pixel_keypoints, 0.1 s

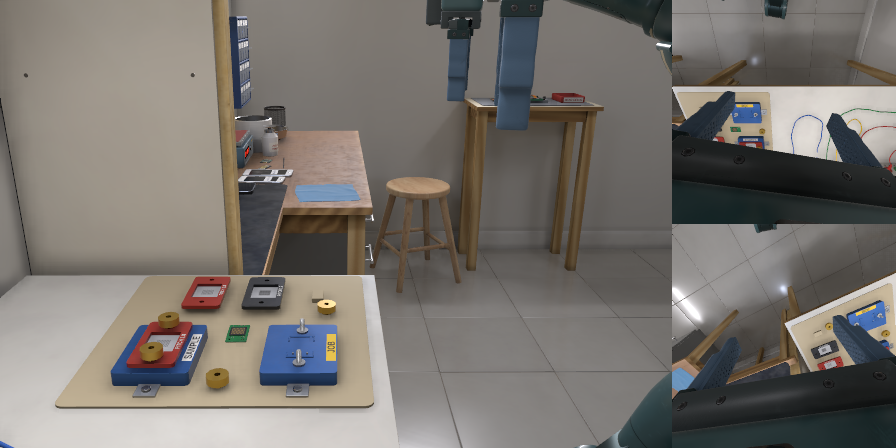R 161 -182 803, 0 95 32, -23 31 -92, 110. L 135 -95 471, 0 95 32, -23 31 -92, 110. Base. Camera 376, 0 -95 -32

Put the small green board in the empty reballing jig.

hold
